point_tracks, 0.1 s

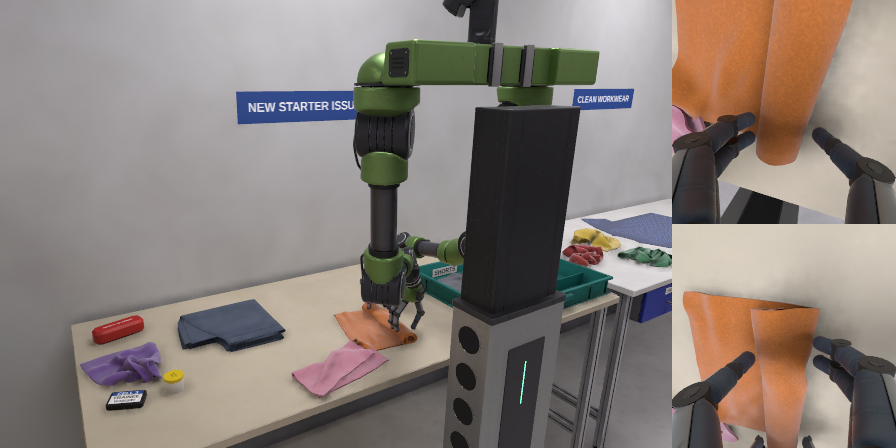R 153 291 1764, -17 97 17, 84 5 54, 63, tips 0 -41 145, 12 39 147, -12 39 147. L 227 335 1615, -19 97 16, 84 8 54, 62, tips 0 40 146, 12 -39 147, -12 -39 147. Base. Camera 815, 0 -96 -28
0: (383.7, 272.0, 1.744)
1: (368.3, 304.1, 1.742)
2: (386.6, 303.2, 1.787)
3: (0.000, -0.041, 0.145)
4: (0.012, 0.039, 0.147)
5: (-0.012, 0.039, 0.147)
10: (411.7, 290.0, 1.595)
11: (413.0, 323.9, 1.637)
12: (394.1, 324.8, 1.593)
13: (0.000, 0.040, 0.146)
14: (0.012, -0.039, 0.147)
15: (-0.012, -0.039, 0.147)
base: (0.000, 0.000, 0.000)

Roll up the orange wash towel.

0: (385.7, 276.7, 1.753)
1: (369.1, 307.8, 1.748)
2: (385.6, 308.5, 1.790)
3: (0.000, -0.038, 0.145)
4: (0.012, 0.036, 0.147)
5: (-0.012, 0.037, 0.147)
10: (413.7, 295.1, 1.605)
11: (411.9, 329.5, 1.640)
12: (395.0, 328.8, 1.598)
13: (0.000, 0.037, 0.146)
14: (0.012, -0.036, 0.147)
15: (-0.012, -0.036, 0.147)
